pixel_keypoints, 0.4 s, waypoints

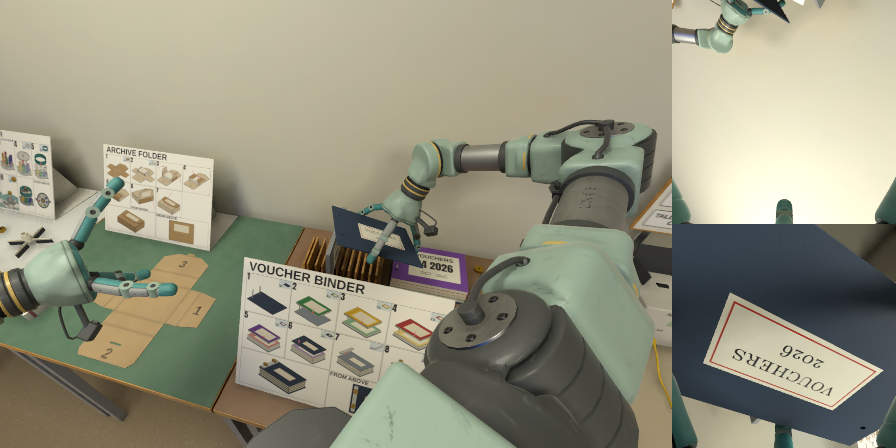R 113 48 753, -38 77 51, -92 -28 -27, 142, tips 0 -94 138, 88 49 135, -87 49 135. L -301 37 496, 71 -32 62, -45 48 75, 142, tips 0 109 127, 95 -55 129, -95 -55 129. Base. Head -49 40. Camera 724, 0 -76 -65

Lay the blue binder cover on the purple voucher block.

R595494589607554567551536629t500501500i489498507m511499506 L224579499316560501317497504t500500500i501499499m499500500 B500500500
